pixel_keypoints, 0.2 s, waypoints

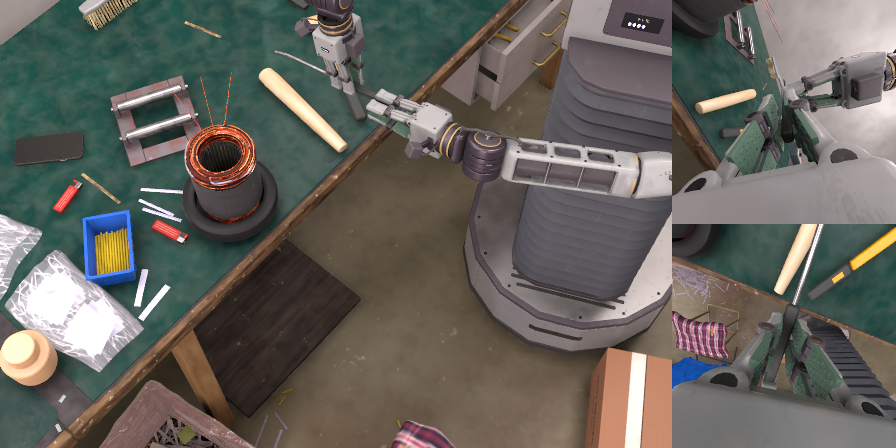R 21 -285 1776, 14 55 82, 60 -71 37, 15. L 88 -227 1742, -79 -44 43, -15 -54 -83, 12. Camera 1641, -4 -48 -87

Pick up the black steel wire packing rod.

R501216500498301496521264504 L596360500543318503545328497
